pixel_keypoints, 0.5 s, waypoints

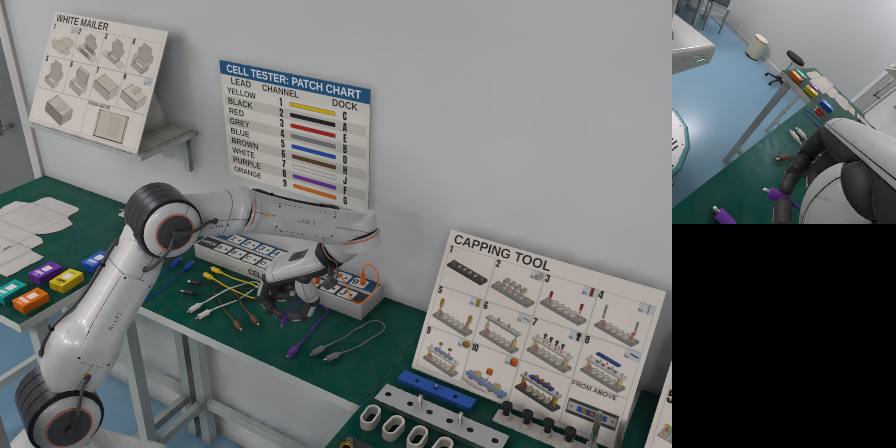R -110 208 1524, -8 84 54, -94 -24 23, 0, tips 24 52 154, 27 79 156, 9 64 89, -15 61 79, -31 60 72. Base. Camera 983, -1 -87 -49

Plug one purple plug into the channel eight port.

R458583488467615516460608517t501510496i501491495m500500500r500501500l501499501 B500500500
